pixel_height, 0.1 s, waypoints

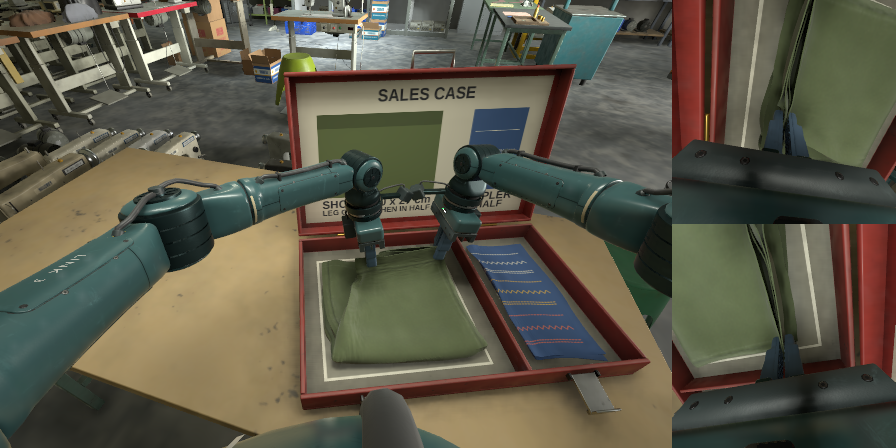R 220 481 446, -13 99 -10, -9 9 99, 5. L 73 484 429, 16 98 -8, 9 -10 -99, 6. Base. Head 8 42. Camera 552, 0 67 74, 100 0 0

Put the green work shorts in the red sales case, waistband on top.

R438251070500500500495 L369258066500500501494 B500499500 E500502
